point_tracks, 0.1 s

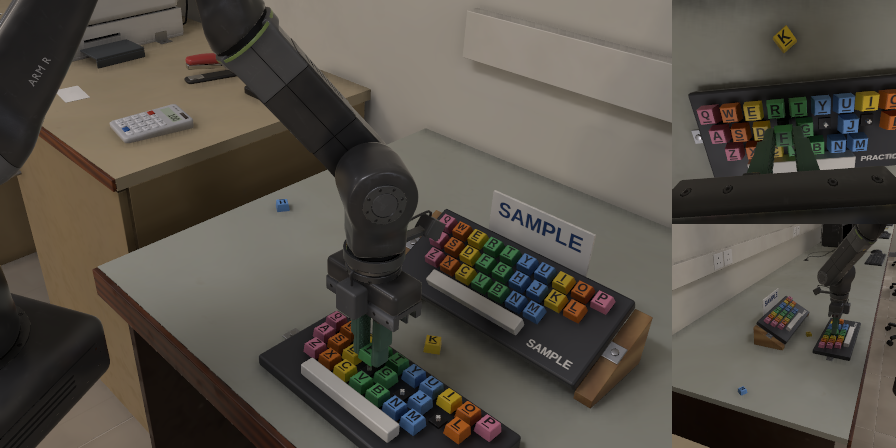R 42 152 885, 0 85 53, 68 39 -63, 20. Base. Camera 654, 0 -85 -53
0: (372.6, 267.6, 0.821)
1: (358.3, 339.8, 0.897)
2: (381.6, 356.2, 0.872)
base: (0.000, 0.000, 0.000)

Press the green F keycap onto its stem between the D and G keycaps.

0: (372.3, 267.3, 0.822)
1: (363.7, 343.4, 0.891)
2: (375.4, 351.7, 0.879)
